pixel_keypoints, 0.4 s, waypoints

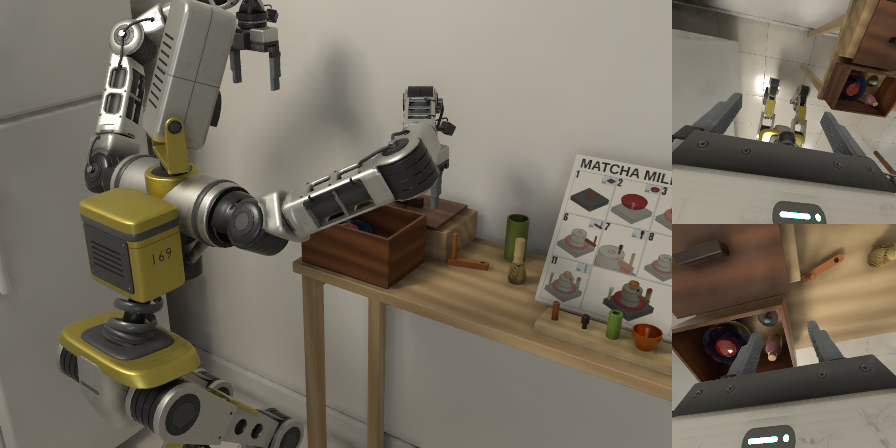R 173 -53 1511, 4 89 45, 81 24 -53, 64. L -182 -323 1640, 1 91 41, 77 25 -58, 110. Base. Camera 733, -1 -91 -41

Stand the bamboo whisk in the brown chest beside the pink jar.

R630389476611463479648476479 L416205500 B500500500
